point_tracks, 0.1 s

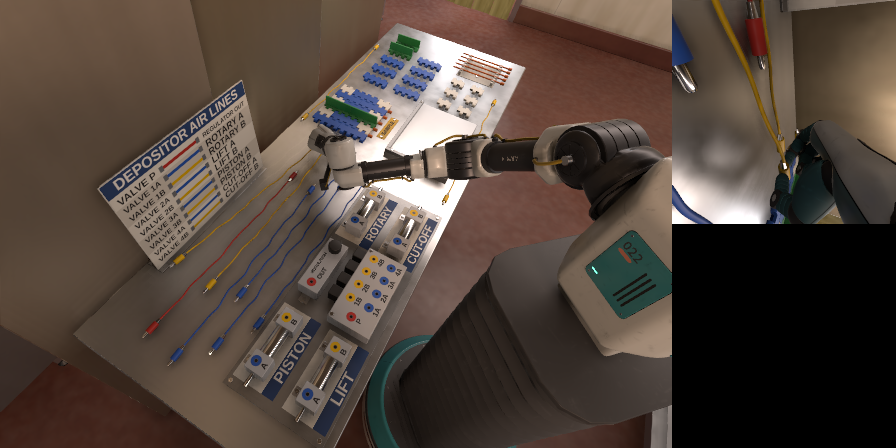R -22 -242 1174, 32 -13 94, -87 -43 24, 2, tips 18 34 106, 18 59 107, 7 44 68, -10 40 60, -21 40 54. Base. Camera 1688, 7 -58 -81
0: (313.5, 143.1, 1.061)
1: (331.0, 146.9, 1.171)
2: (324.8, 144.2, 1.176)
3: (0.018, 0.034, 0.106)
4: (0.018, 0.059, 0.107)
5: (0.007, 0.044, 0.068)
6: (-0.010, 0.040, 0.060)
7: (-0.021, 0.040, 0.054)
base: (0.000, 0.000, 0.000)

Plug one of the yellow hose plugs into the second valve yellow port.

0: (302.9, 131.2, 1.023)
1: (320.7, 139.3, 1.135)
2: (314.9, 137.2, 1.140)
3: (0.018, 0.036, 0.105)
4: (0.019, 0.054, 0.105)
5: (0.007, 0.044, 0.065)
6: (-0.010, 0.041, 0.058)
7: (-0.021, 0.040, 0.052)
